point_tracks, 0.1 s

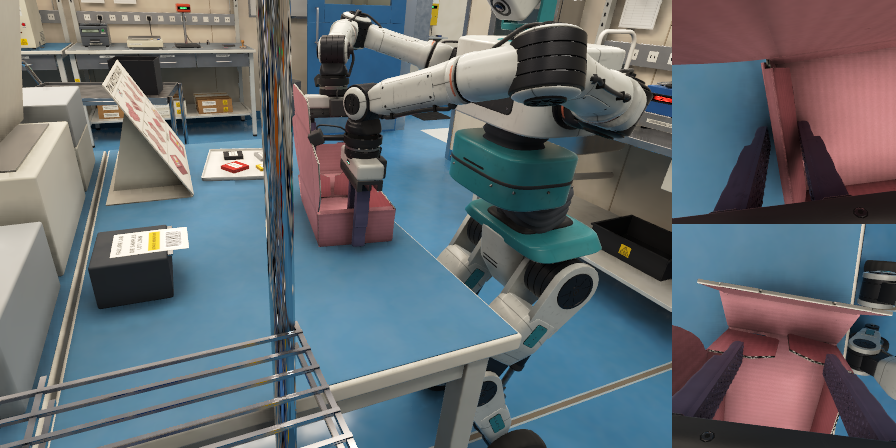R -6 -134 1054, 0 94 33, 97 -8 22, 86. L 39 22 880, -5 90 44, -22 -44 87, 31. Base. Camera 431, 3 -89 -45
0: (332.5, 114.6, 1.014)
1: (310.6, 167.5, 1.042)
2: (354.0, 165.4, 1.066)
10: (358.9, 176.9, 0.827)
11: (351.4, 228.3, 0.902)
12: (357.9, 240.1, 0.858)
base: (0.000, 0.000, 0.000)

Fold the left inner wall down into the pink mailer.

0: (333.1, 122.6, 1.023)
1: (311.2, 174.8, 1.053)
2: (354.5, 172.2, 1.077)
10: (357.6, 175.4, 0.828)
11: (351.1, 227.4, 0.902)
12: (357.8, 238.8, 0.858)
base: (0.000, 0.000, -0.001)
